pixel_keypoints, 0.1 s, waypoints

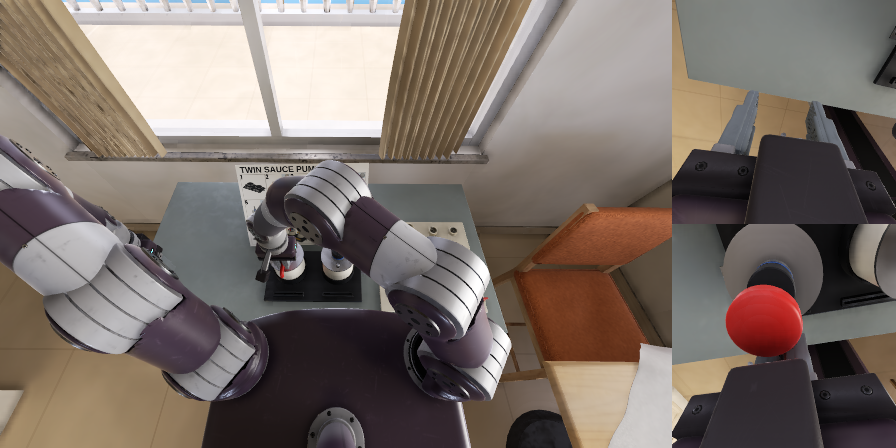R -150 112 763, 0 52 86, 100 0 0, 10. L -464 121 695, 1 53 85, 100 -2 0, 54. Base. Head 0 58. Camera 869, 0 -53 -85

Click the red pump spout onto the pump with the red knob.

R439531511444559509451559509 L291537500336567500308568500 B500499500 E499500
